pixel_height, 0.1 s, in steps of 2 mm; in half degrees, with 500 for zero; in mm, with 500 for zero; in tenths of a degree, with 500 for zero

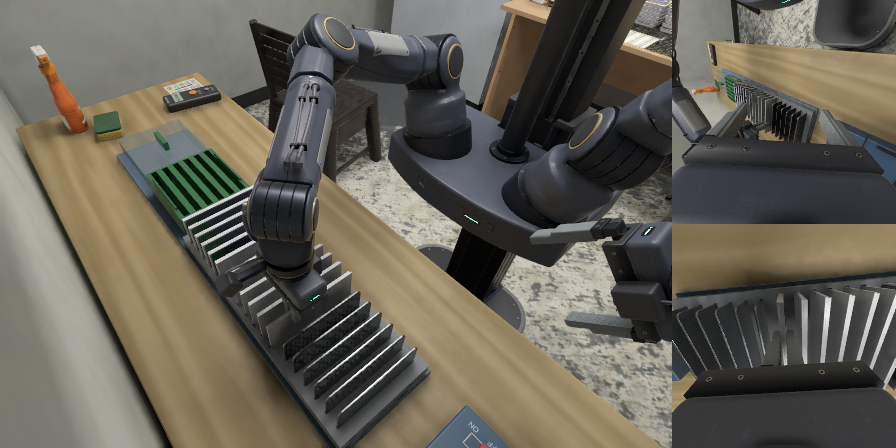R -56 556 332, 0 100 0, -64 0 77, 7. L 278 389 279, -45 71 54, 46 70 -54, 105. Base. Camera 1449, 1 73 68, 100 -2 0

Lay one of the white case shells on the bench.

R294308448500500500493 B500500500
